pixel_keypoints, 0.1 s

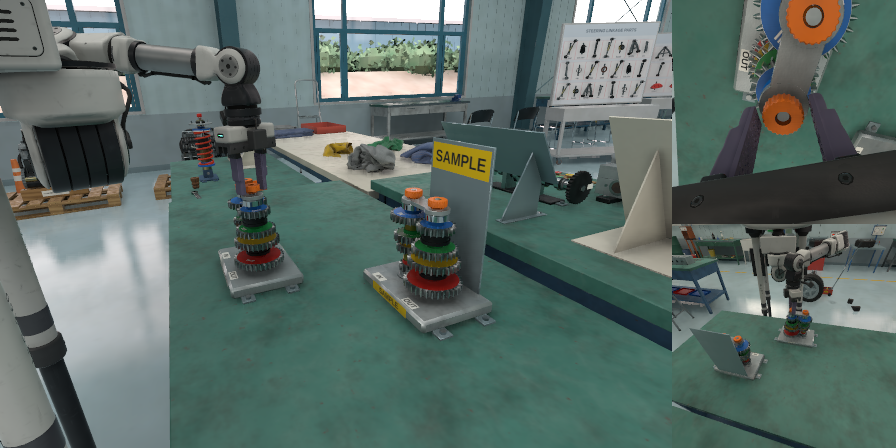R -171 -77 759, 4 94 34, 63 -28 72, 43. Base. Camera 389, -3 -94 -35

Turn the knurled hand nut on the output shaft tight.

R408352500411444518420440482 B500500500
